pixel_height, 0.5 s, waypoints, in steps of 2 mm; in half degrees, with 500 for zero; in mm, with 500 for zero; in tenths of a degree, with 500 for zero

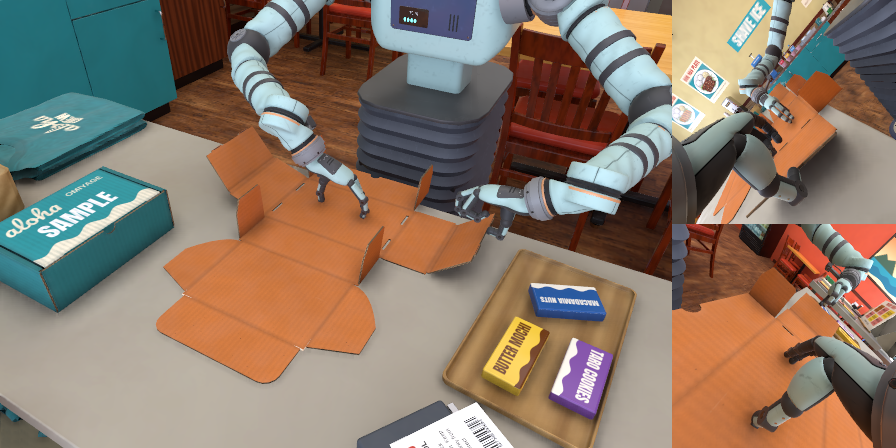R 19 559 808, 8 99 8, 88 -3 -47, 81, tips 13 -6 103, 18 89 104, 3 88 105. L 240 515 684, -31 94 16, 82 35 -45, 26, tips 14 -12 90, 13 -65 92, 5 -37 62. Base. Camera 1373, 1 60 80, 100 -1 0

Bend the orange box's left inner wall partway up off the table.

R340207402503500503500t500500500i500500500m498503501 L470218435501500501495t501496499i500500500m500500500 B500500500
